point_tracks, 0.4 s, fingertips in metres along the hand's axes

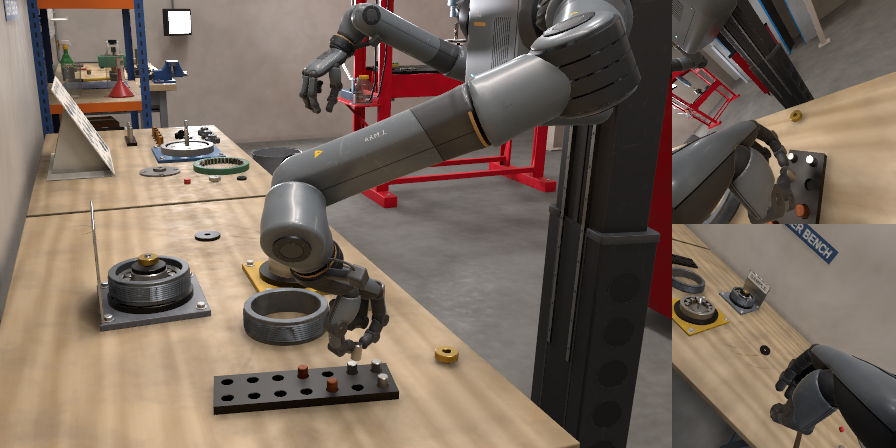R -32 -279 1630, -1 95 31, -89 14 -44, 17, tips 17 30 124, 25 63 125, 6 63 125, -13 40 67. L 25 164 907, -1 95 31, -60 24 -77, 2, tips 17 -32 107, 25 -57 109, 6 -44 67, -13 -42 60. Camera 492, 0 -95 -30
0: (321.6, 53.3, 1.593)
1: (328.4, 104.8, 1.639)
2: (314.6, 105.8, 1.622)
3 thumb: (0.017, 0.030, 0.124)
4 index: (0.025, 0.063, 0.125)
5 middle: (0.006, 0.063, 0.125)
6 ring: (-0.013, 0.040, 0.067)
10: (356.2, 262.7, 0.870)
11: (349.2, 350.8, 0.898)
12: (358.8, 344.5, 0.915)
13 thumb: (0.017, -0.032, 0.107)
14 index: (0.025, -0.057, 0.109)
15 middle: (0.006, -0.044, 0.067)
16 ring: (-0.013, -0.042, 0.060)

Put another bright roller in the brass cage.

0: (321.6, 53.3, 1.594)
1: (328.4, 104.8, 1.639)
2: (314.6, 105.8, 1.623)
3 thumb: (0.018, 0.030, 0.124)
10: (342.3, 198.1, 0.913)
11: (336.7, 283.7, 0.943)
12: (346.0, 279.5, 0.958)
13 thumb: (0.018, -0.035, 0.106)
14 index: (0.025, -0.055, 0.108)
